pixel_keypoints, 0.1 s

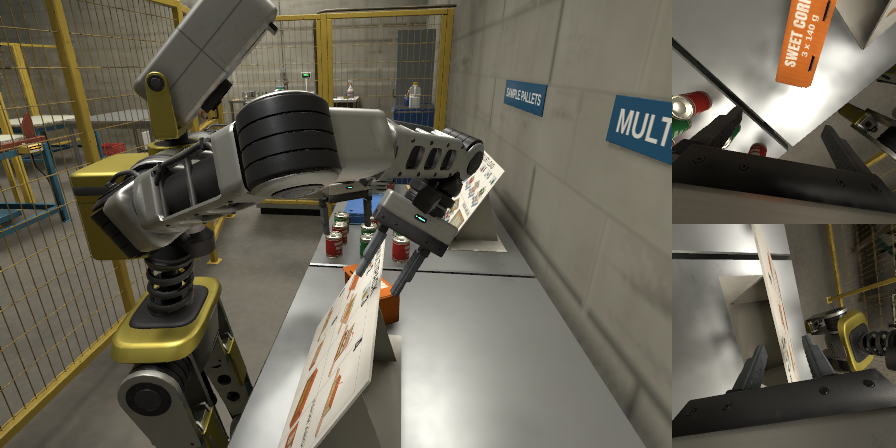R 65 80 587, -50 86 15, -87 -49 -5, 50. L 30 5 1040, 6 96 28, -91 18 -38, 110. Base. Camera 563, -2 -93 -37

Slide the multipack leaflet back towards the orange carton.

R571436496557561493515532498 L508435500
